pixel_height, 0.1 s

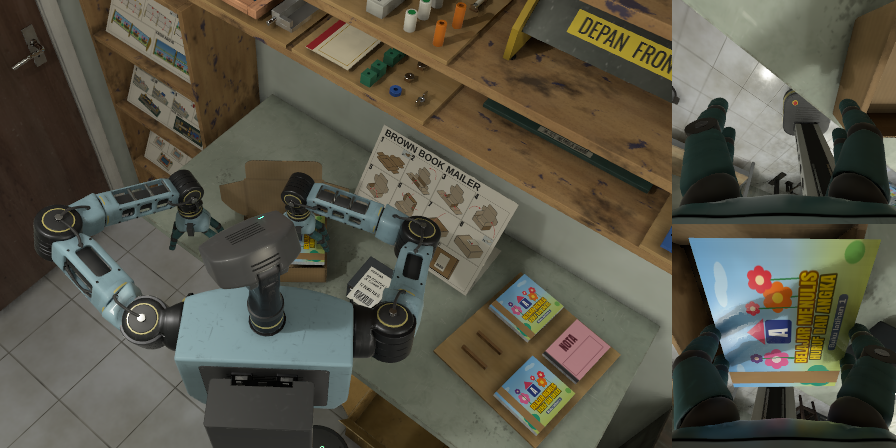R -41 1429 948, 0 100 -1, 100 0 1, 112, tips 19 -71 128, 19 73 127, -19 73 127, -19 -71 127. L -304 1422 944, 0 100 0, 100 0 1, 112, tips 19 66 131, 19 -67 132, -19 -66 131, -19 66 131. Base. Camera 1541, 3 82 58, 100 -4 0

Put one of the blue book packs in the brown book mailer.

R284239103501500501500t500528507i500449507m500452507r500541507 L198240119i500500500m500500500r500500500 B500500500
